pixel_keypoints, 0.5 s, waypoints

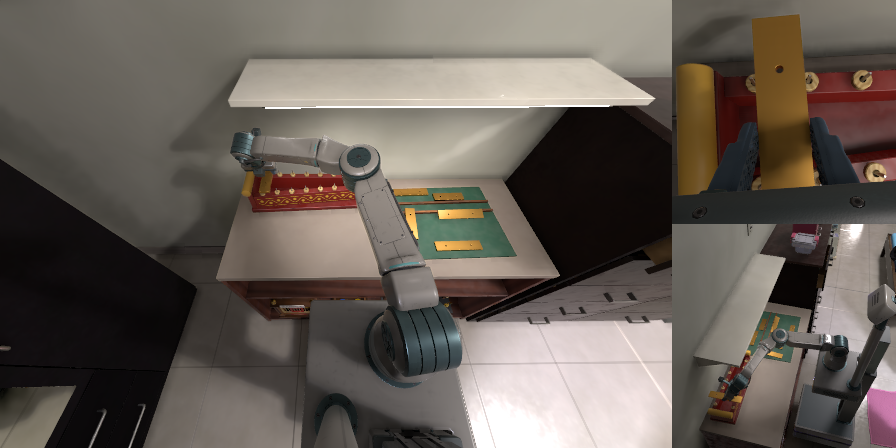R -271 -206 878, -2 8 100, 100 -4 2, 39. Base. Camera 776, 0 -57 -82

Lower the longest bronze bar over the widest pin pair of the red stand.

R413407521418423518430422518 B500500500
